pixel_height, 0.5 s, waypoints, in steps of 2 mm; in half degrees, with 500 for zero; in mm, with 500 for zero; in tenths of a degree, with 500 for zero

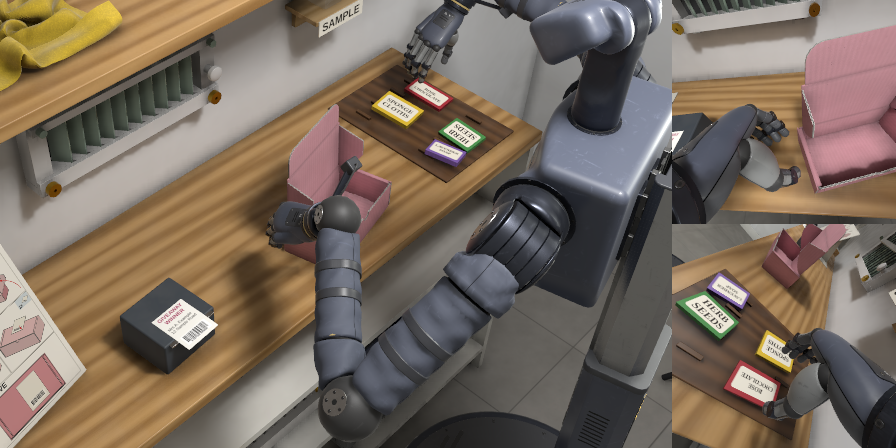R 273 1312 1820, -11 99 7, -65 -2 -76, 77, tips 15 1 124, 21 92 126, 4 93 125, -12 93 122, -28 94 107. L 4 1292 1280, 21 88 42, 92 -3 -39, 47, tips 15 -16 124, 21 -78 125, 4 -78 125, -13 -78 122, -27 -80 109. Base. Camera 2268, 3 70 71, 100 -5 0

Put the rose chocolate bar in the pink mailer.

R431092440504497501501t500499500i500500500m500499500r500499500l500500500 L306231488500500500501i500500500m500501500r500500500l500500500 B500500500
